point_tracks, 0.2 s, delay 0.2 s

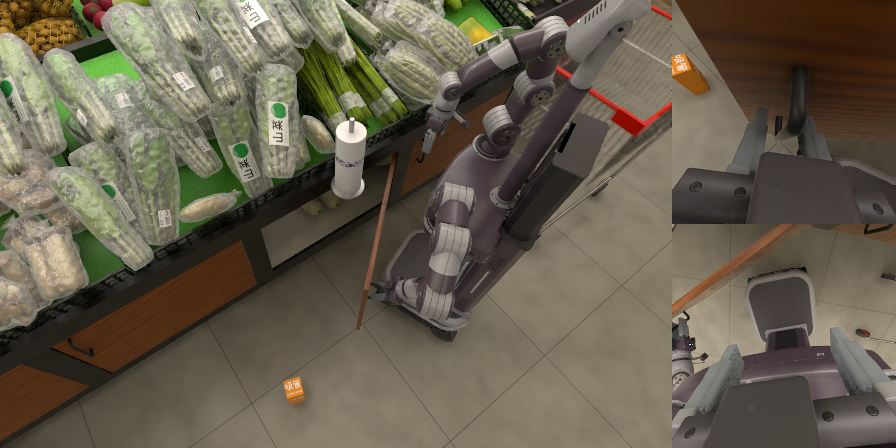R 332 -286 1342, -1 51 86, 56 -71 43, 94. L 152 256 1489, -66 19 73, 31 -81 49, 35. Camera 1980, 2 -51 -86
0: (441.3, 112.2, 1.239)
1: (425.0, 149.4, 1.318)
2: (440.0, 128.7, 1.367)
10: (400.1, 288.9, 1.402)
11: (377.2, 284.6, 1.503)
12: (373.4, 297.5, 1.476)

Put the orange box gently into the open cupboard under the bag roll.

0: (441.3, 112.1, 1.239)
1: (425.0, 149.3, 1.317)
2: (440.0, 128.6, 1.367)
10: (401.3, 289.5, 1.401)
11: (378.4, 285.1, 1.502)
12: (374.6, 298.1, 1.475)
